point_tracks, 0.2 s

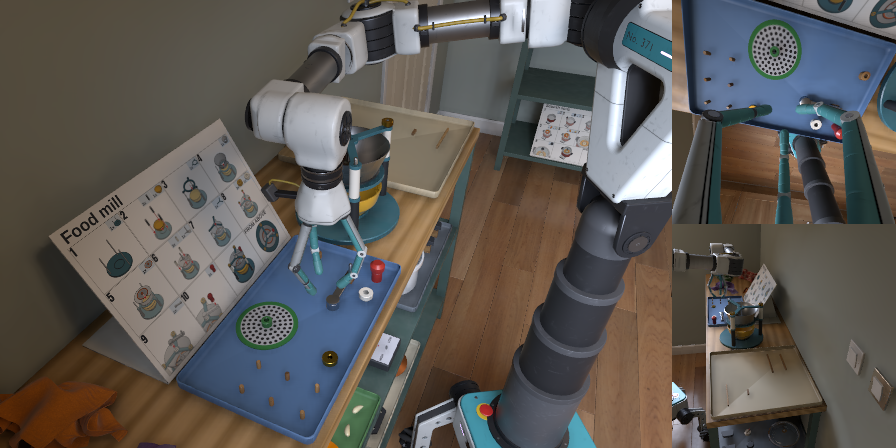R -20 95 853, 0 79 62, 66 -47 59, 42, tips 0 -28 199, 24 14 200, -23 14 200. Base. Camera 717, 1 -79 -61
0: (321.9, 223.4, 0.779)
1: (310.6, 288.9, 0.834)
2: (335.1, 269.5, 0.871)
3: (0.000, -0.028, 0.199)
4: (0.024, 0.014, 0.200)
5: (-0.023, 0.014, 0.200)
base: (0.000, 0.000, 0.000)

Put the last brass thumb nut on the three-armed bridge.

0: (327.1, 263.1, 0.745)
1: (319.2, 331.6, 0.795)
2: (334.7, 304.9, 0.841)
